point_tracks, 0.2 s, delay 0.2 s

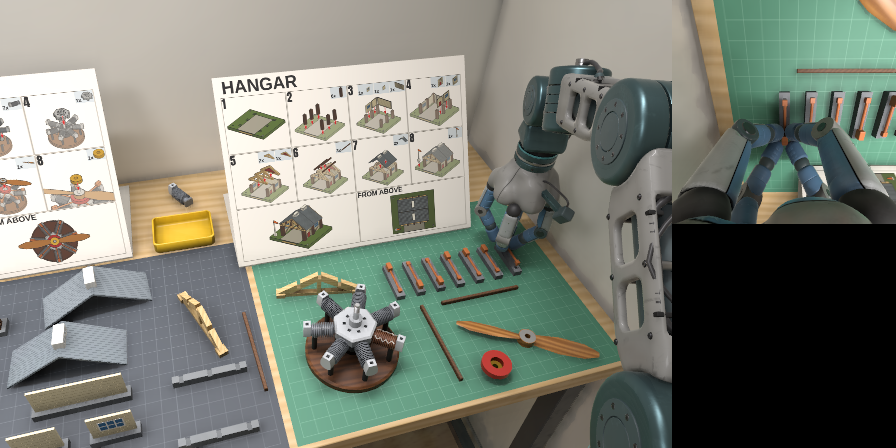R 290 22 952, -5 73 68, -88 -36 32, 11, tips 0 -14 158, 15 0 158, 0 16 157, -15 0 157. Base. Camera 688, 5 -73 -68
0: (525.0, 180.9, 0.871)
1: (513.9, 239.3, 0.947)
2: (496.2, 232.6, 0.957)
3: (0.000, -0.014, 0.158)
4: (0.015, 0.000, 0.158)
5: (0.000, 0.016, 0.157)
6: (-0.015, 0.000, 0.157)
base: (0.000, 0.000, 0.000)

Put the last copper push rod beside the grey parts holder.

0: (523.6, 184.5, 0.876)
1: (509.5, 241.0, 0.955)
2: (498.2, 236.8, 0.961)
3: (0.000, -0.010, 0.157)
4: (0.011, 0.000, 0.155)
5: (0.000, 0.012, 0.155)
6: (-0.010, 0.000, 0.155)
